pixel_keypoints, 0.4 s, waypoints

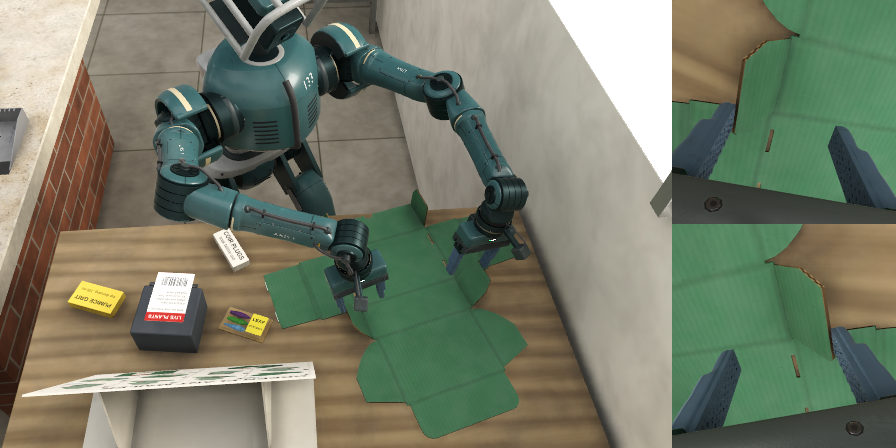R 51 150 1152, 13 58 80, -93 35 -10, 72. L 279 86 1209, -17 67 72, -92 15 -36, 74. Base. Camera 1061, 2 -63 -77

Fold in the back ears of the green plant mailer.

R522564507551592501527611513 L646509501607567497627565491 B500500500
